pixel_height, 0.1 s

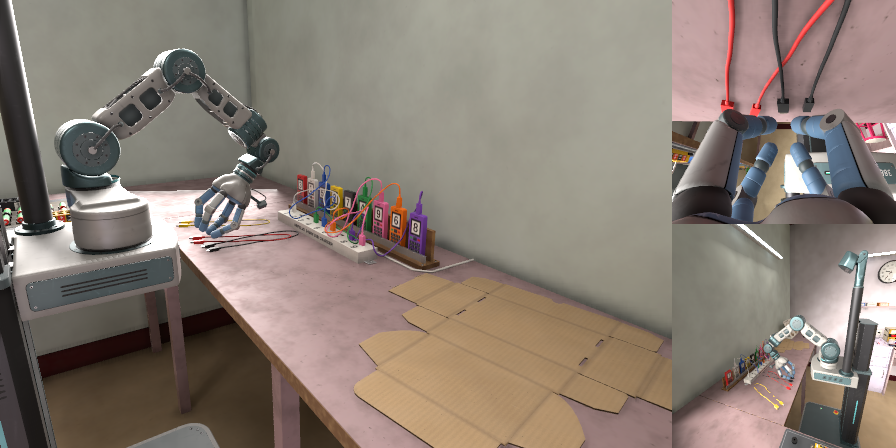R -339 360 1121, -53 76 -37, -4 -46 -89, 32, tips 0 -26 157, 26 0 157, 0 25 157, -25 0 157. Base. Camera 416, 0 30 95, 100 -1 0

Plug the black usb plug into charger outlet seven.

R208231044492498511501t500500499i501500500m500500500r500500500 B500500500
